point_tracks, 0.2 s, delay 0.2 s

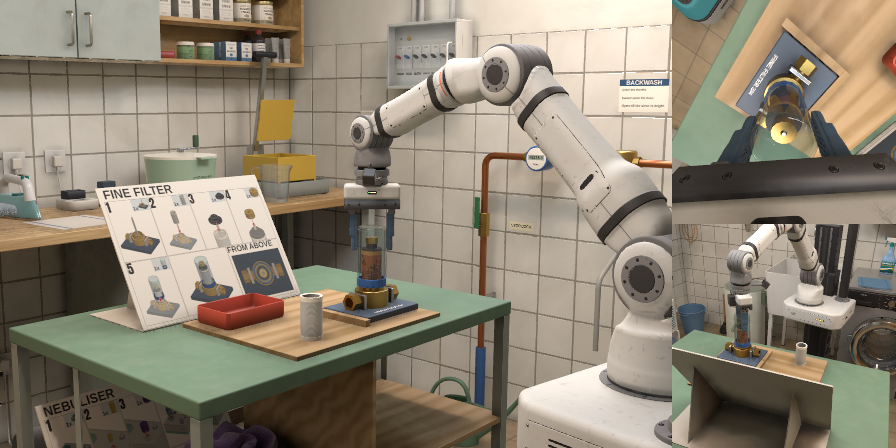R 72 40 1701, 0 99 14, -100 0 1, 60. Camera 441, 0 -99 -15
0: (370.9, 183.6, 1.683)
1: (390.5, 242.8, 1.700)
2: (351.0, 242.9, 1.701)

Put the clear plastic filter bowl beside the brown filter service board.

0: (370.3, 183.5, 1.683)
1: (392.2, 243.3, 1.691)
2: (349.0, 242.1, 1.710)
